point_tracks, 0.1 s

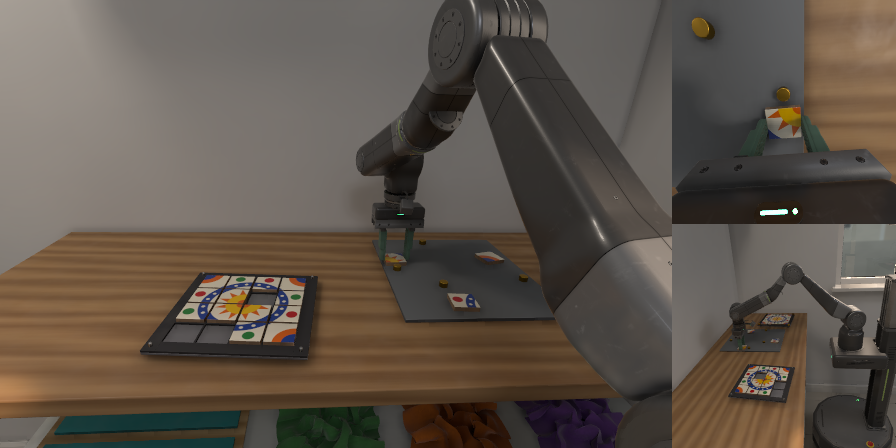R 138 71 868, -2 94 34, -100 1 -10, 47. Base. Camera 387, 3 -94 -34
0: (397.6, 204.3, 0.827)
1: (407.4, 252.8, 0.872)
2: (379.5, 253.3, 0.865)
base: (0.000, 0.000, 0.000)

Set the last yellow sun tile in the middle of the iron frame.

0: (398.0, 202.6, 0.825)
1: (405.8, 251.3, 0.870)
2: (381.6, 251.7, 0.864)
